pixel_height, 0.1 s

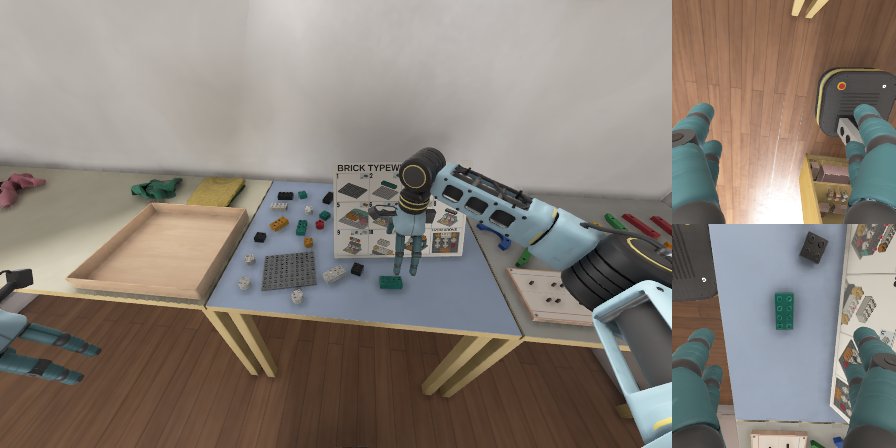R 162 439 396, 0 100 0, 4 0 100, 112, tips 19 -66 131, 19 66 131, -19 66 131, -19 -66 131. L -456 399 122, 0 100 0, 100 0 3, 112, tips 19 66 131, 19 -66 131, -19 -66 131, -19 66 131. Base. Camera 599, 0 67 74, 100 0 0

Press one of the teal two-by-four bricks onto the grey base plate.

R398253137500500500481t500512500i500488500m500488500r500512500 L036363200
